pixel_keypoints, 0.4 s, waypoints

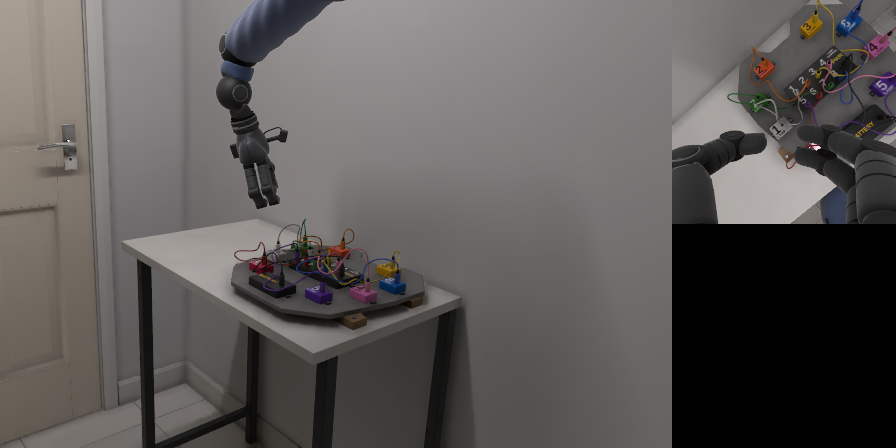R -151 -56 1401, 27 87 41, -1 43 -90, 32, tips 0 -31 158, 15 23 161, -15 23 161. Base. Camera 1335, 6 -96 -27

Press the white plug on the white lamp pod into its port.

R420424531439488519434498530t500509498i500490497m500490497 B500500500
